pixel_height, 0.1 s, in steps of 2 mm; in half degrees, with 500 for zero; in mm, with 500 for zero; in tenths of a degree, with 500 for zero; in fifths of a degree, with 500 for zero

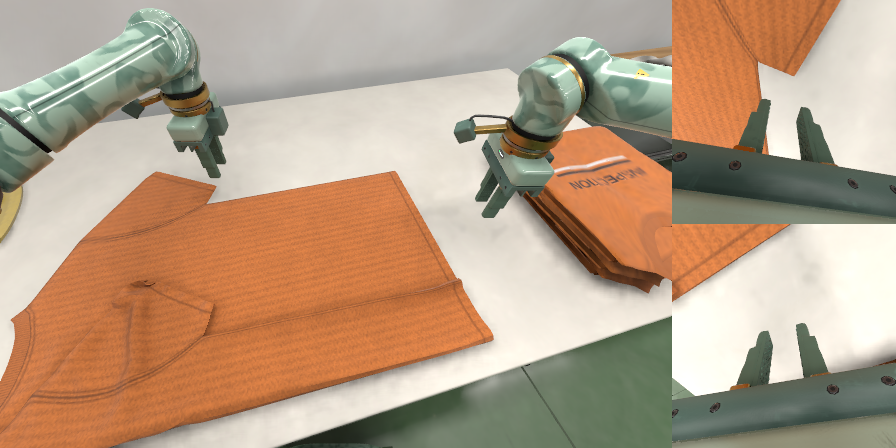R 266 369 335, -1 100 -1, 1 1 100, 28. L -235 366 433, 0 100 0, 2 0 100, 30. Base. Head 0 52. Camera 1236, 0 79 62, 100 0 0

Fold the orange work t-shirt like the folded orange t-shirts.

R483201433500499500500 L213164435500499500500 B500500500 E499500
